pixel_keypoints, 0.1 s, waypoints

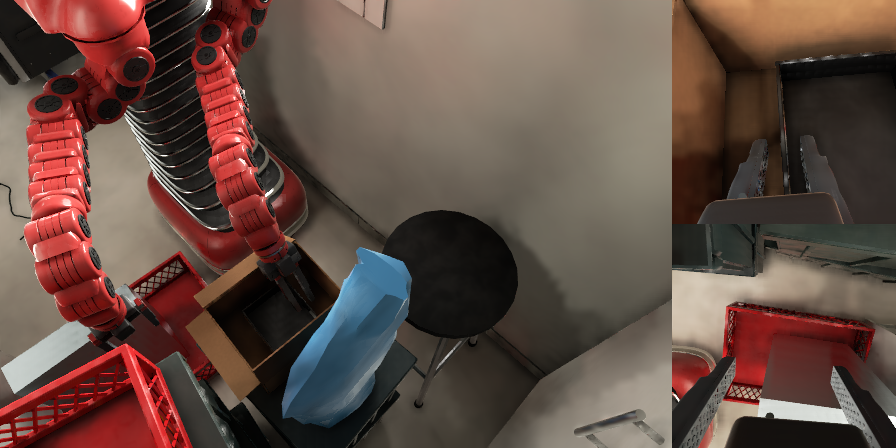R -415 231 1026, 0 48 88, -71 61 -34, 80. L -72 169 1090, 40 79 47, -76 57 -32, 26. Camera 1729, 0 -49 -87

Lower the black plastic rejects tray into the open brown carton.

R278637500320641499279690499 L439526452456601455474581456
